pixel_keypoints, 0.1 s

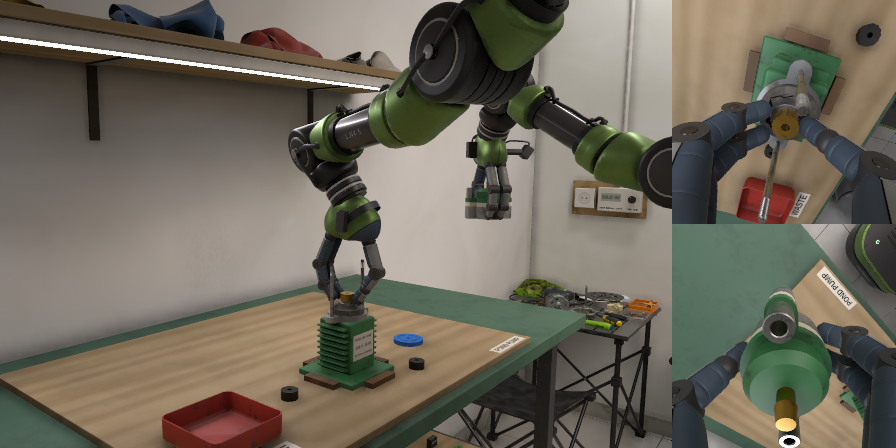R 299 -29 1178, 0 99 13, 14 13 -98, 49, tips 0 -33 145, 12 33 146, -12 33 146. L 17 107 937, -8 98 17, 87 15 -48, 22, tips 0 21 145, 12 -19 146, -12 -19 146. Base. Camera 366, 0 -99 -12

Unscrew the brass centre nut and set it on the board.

R652385500644474494654479506t500523494i500481495m500482496 L513487495516606486505593511t500502500i500498500m500498500 B500500500
